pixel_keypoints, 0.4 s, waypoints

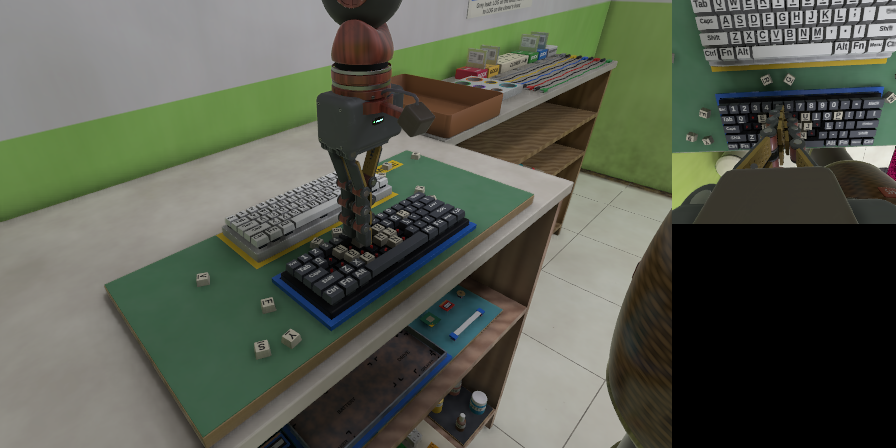R 31 4 536, 2 84 55, 74 -38 55, 0. Camera 364, -3 -84 -54

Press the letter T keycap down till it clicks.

R523388513513522502532505518
